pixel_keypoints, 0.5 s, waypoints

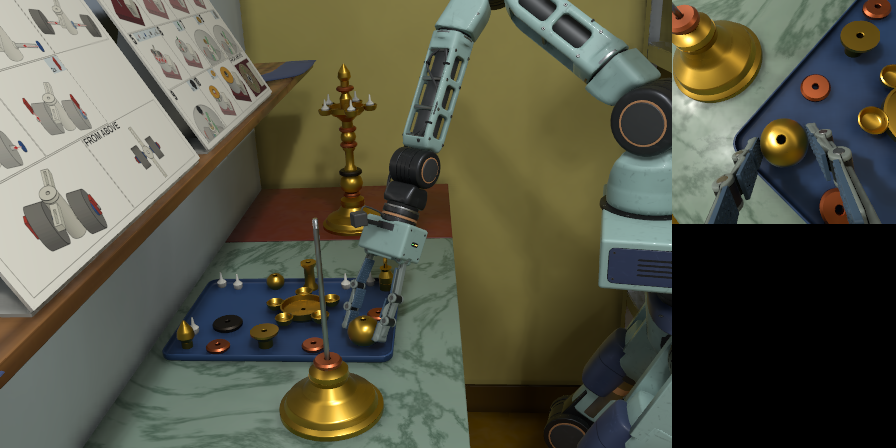R 52 170 1205, -30 95 -2, -72 -21 66, 57. Base. Camera 630, -7 -93 -36

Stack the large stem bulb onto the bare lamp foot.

R547485476541595478512579474
